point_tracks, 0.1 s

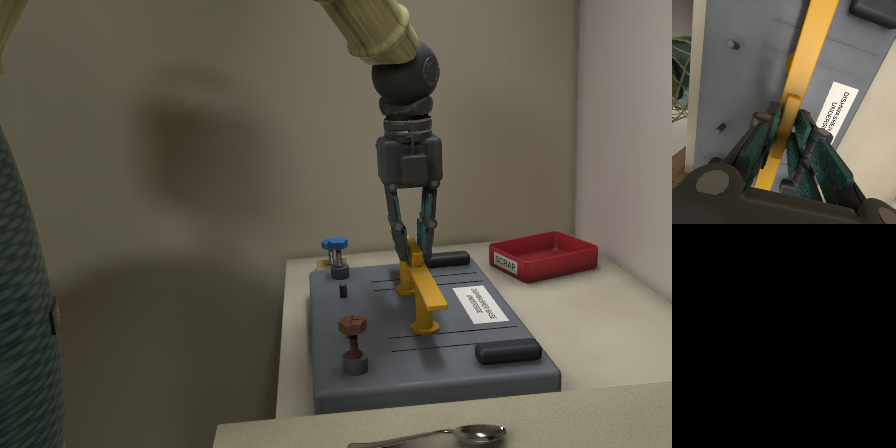R 106 26 918, 7 96 27, 100 -8 3, 19. Base. Camera 380, -8 -96 -27
0: (408.0, 156.1, 0.885)
1: (397.8, 242.9, 0.917)
2: (425.7, 240.5, 0.918)
base: (0.000, 0.000, 0.000)

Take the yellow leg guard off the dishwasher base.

0: (407.9, 156.1, 0.885)
1: (388.8, 243.7, 0.917)
2: (434.7, 239.7, 0.919)
